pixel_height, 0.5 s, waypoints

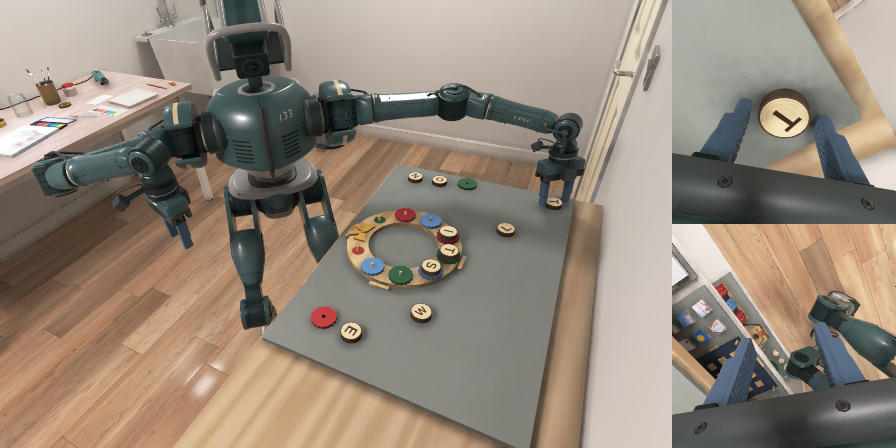R -398 604 755, 0 100 0, -71 0 70, 54. L 561 726 985, 3 99 -12, 98 -1 21, 58. Base. Camera 760, -4 62 79, 100 7 0

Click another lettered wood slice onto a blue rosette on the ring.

R179236156 L553200029500500499479 B500500500
